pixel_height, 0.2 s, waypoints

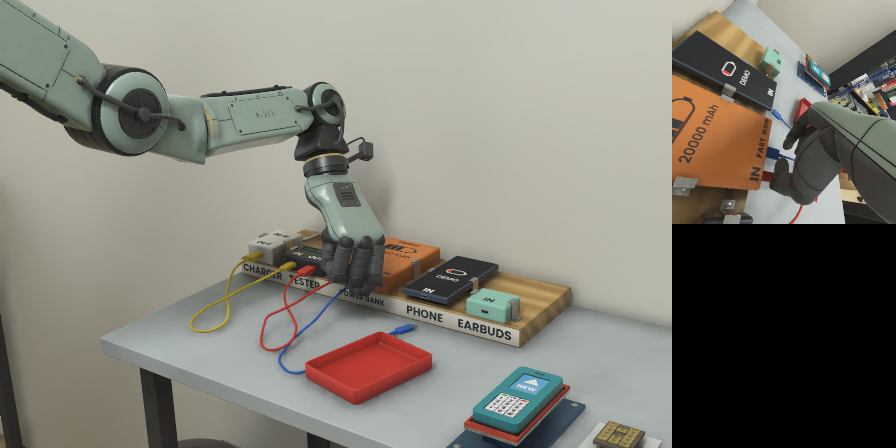R -5 500 1184, -21 98 2, 53 13 -84, 8, tips 23 36 129, 24 74 130, 8 53 89, -13 48 79. Base. Camera 543, -1 32 95, 100 3 0

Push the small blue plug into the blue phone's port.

R343279060500501500499t499502500i500500500m500500500r500500500
